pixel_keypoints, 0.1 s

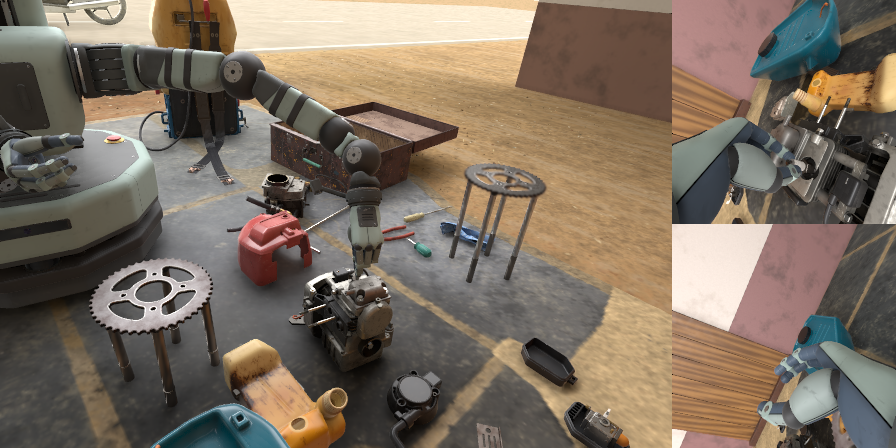R -359 -95 557, 97 -20 -11, 9 79 -61, 34, tips 13 16 105, 19 63 105, 6 62 105, -9 34 55. L 40 82 763, -6 86 51, -15 -51 85, 0, tips 11 -32 104, 13 -49 105, 6 -38 52, -8 -36 47. Camera 646, 6 -86 -51

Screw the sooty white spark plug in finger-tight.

R157421500240374498229412502t500499500i500500500m500500500r500500499 L526480498518559501522570496t500501500i501499500m500500500r500501500
